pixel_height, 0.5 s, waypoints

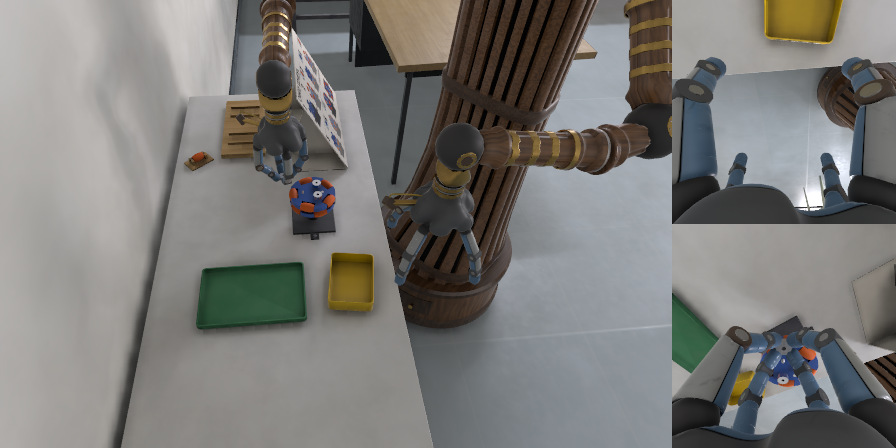R -127 844 925, 1 100 -1, 94 0 35, 18, tips 0 -19 177, 18 1 178, 0 19 178, -19 0 177. L 223 793 638, 0 100 0, -72 0 69, 195, tips 0 110 179, 110 0 179, 0 -110 179, -110 0 179. Base. Camera 991, 1 75 66, 100 -2 0

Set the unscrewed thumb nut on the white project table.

R263170132500610500485t500511493i482501490m499482490r518499490 L431247197 B500500500
